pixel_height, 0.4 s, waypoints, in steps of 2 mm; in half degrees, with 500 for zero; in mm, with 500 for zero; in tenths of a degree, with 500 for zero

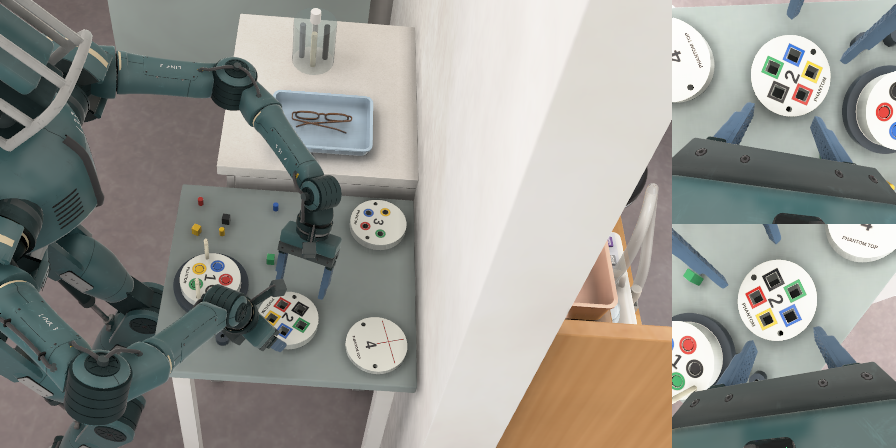R -38 1480 842, 31 90 30, 71 -1 -71, 80. L 30 1479 948, -14 91 -39, -94 1 35, 80. Base. Camera 2347, 5 80 60, 100 -7 0

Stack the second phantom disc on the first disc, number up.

R265336418 L298294419 B500500500
